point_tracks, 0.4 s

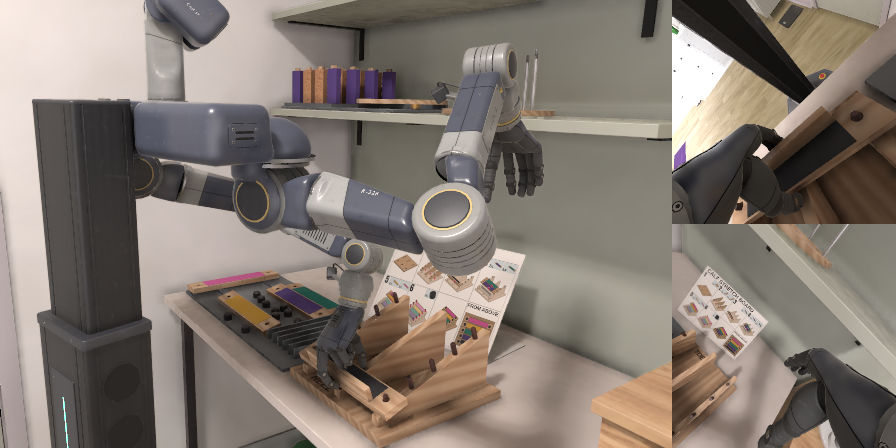R 294 -56 991, -2 98 21, 66 -15 74, 96, tips 15 -12 123, 21 106 124, 4 106 125, -13 107 122, -28 104 102. L 22 299 1134, 32 91 25, 79 -40 47, 59, tips 15 -8 125, 24 -83 126, 6 -83 126, -10 -42 57, -22 -41 51. Base. Camera 604, 2 -98 -21
0: (506.8, 122.8, 0.966)
1: (485.9, 195.2, 0.948)
2: (514.6, 188.3, 1.034)
3: (0.015, -0.012, 0.123)
4: (0.021, 0.106, 0.124)
5: (0.004, 0.106, 0.125)
6: (-0.013, 0.107, 0.122)
7: (-0.028, 0.104, 0.102)
10: (326.9, 319.1, 1.104)
11: (361.0, 360.5, 1.152)
12: (330.5, 381.2, 1.115)
13: (0.015, -0.008, 0.125)
14: (0.024, -0.083, 0.126)
15: (0.006, -0.083, 0.126)
16: (-0.010, -0.042, 0.057)
17: (-0.022, -0.041, 0.051)
base: (0.000, 0.000, 0.000)

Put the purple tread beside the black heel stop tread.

0: (506.8, 122.8, 0.965)
1: (485.8, 195.2, 0.948)
2: (514.6, 188.3, 1.034)
10: (319.8, 297.2, 1.096)
11: (352.8, 339.2, 1.150)
12: (322.8, 360.2, 1.106)
14: (0.024, -0.085, 0.126)
15: (0.006, -0.085, 0.126)
16: (-0.010, -0.042, 0.063)
17: (-0.022, -0.040, 0.057)
